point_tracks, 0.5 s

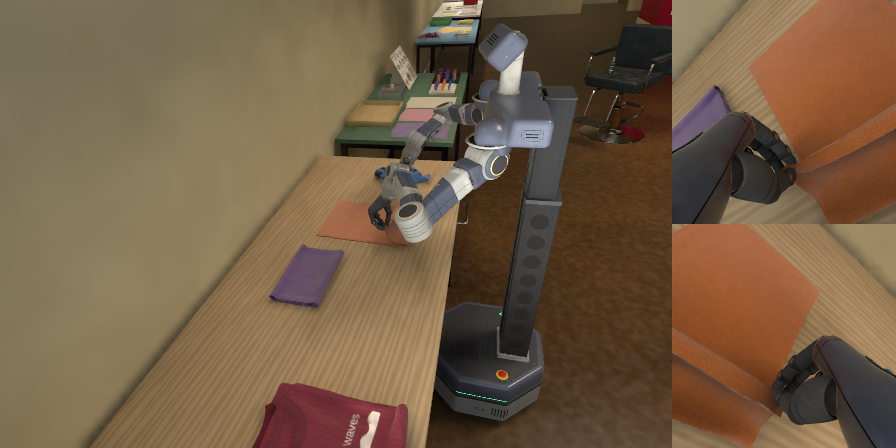R 283 -139 1822, 32 84 43, -87 9 48, 0, tips 17 45 122, 21 54 125, 4 54 125, -12 49 122, -27 51 109. L 187 0 1622, 33 84 43, 87 -10 -48, 0, tips 16 -41 123, 22 -55 126, 4 -54 125, -12 -49 122, -28 -51 109. Base. Camera 1801, -9 -84 -54
0: (393.5, 165.5, 1.770)
1: (403.1, 190.4, 1.817)
2: (398.6, 191.0, 1.826)
3: (0.017, 0.045, 0.122)
4: (0.021, 0.054, 0.125)
5: (0.004, 0.054, 0.125)
6: (-0.012, 0.049, 0.122)
7: (-0.027, 0.051, 0.109)
10: (375.0, 195.7, 1.571)
11: (386.4, 222.8, 1.617)
12: (381.5, 223.3, 1.627)
13: (0.016, -0.041, 0.123)
14: (0.022, -0.055, 0.126)
15: (0.004, -0.054, 0.125)
16: (-0.012, -0.049, 0.122)
17: (-0.028, -0.051, 0.109)
base: (0.000, 0.000, 0.000)

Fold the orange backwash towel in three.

0: (384.8, 171.7, 1.802)
1: (395.9, 195.7, 1.844)
2: (391.6, 196.5, 1.855)
3: (0.017, 0.058, 0.117)
4: (0.020, 0.045, 0.121)
5: (0.004, 0.050, 0.123)
10: (365.4, 201.9, 1.601)
11: (378.4, 228.0, 1.644)
12: (373.8, 228.7, 1.654)
13: (0.017, -0.056, 0.117)
14: (0.020, -0.045, 0.121)
15: (0.005, -0.050, 0.123)
16: (-0.012, -0.050, 0.122)
